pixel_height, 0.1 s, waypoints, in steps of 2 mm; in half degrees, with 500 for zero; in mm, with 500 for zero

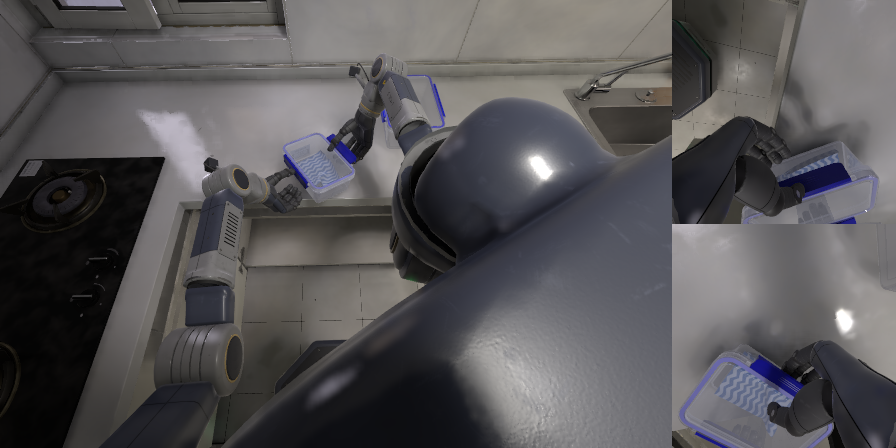R -3 592 568, -76 41 -51, 34 91 23, 33, tips 17 28 124, 21 74 126, 4 78 127, -13 71 121, -27 73 109. L -119 602 469, 57 29 77, 17 -96 24, 35, tips 19 -20 125, 21 -70 125, 4 -71 125, -13 -71 121, -27 -73 110. Camera 1453, 0 87 49, 100 0 0

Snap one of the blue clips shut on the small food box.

R337147434500500501496t498497501i500495499m500488498r500500500l500500500 L292181424499501501499t495498501i500500500m500500500r500500500l500500500
